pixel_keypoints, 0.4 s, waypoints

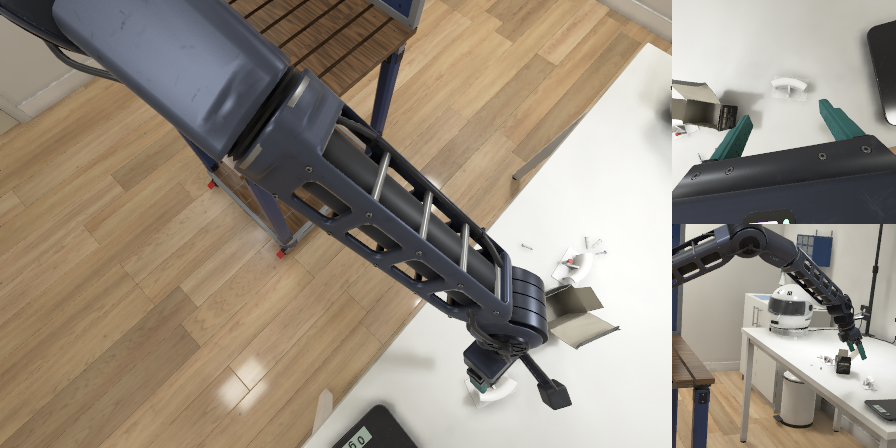R 277 234 530, 35 61 71, -76 63 -17, 93. Camera 719, 1 -31 -95

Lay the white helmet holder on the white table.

R639630474682638450641740423
